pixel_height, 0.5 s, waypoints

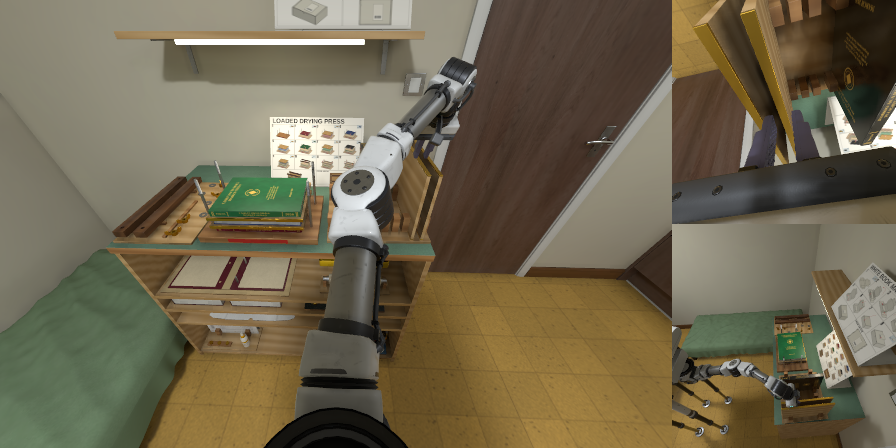R 256 277 679, 0 91 42, -100 0 1, 20. Base. Head 0 39. Camera 552, 0 63 78, 100 0 0

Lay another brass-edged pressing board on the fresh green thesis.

R414168215500500500500 B500500500 E503501
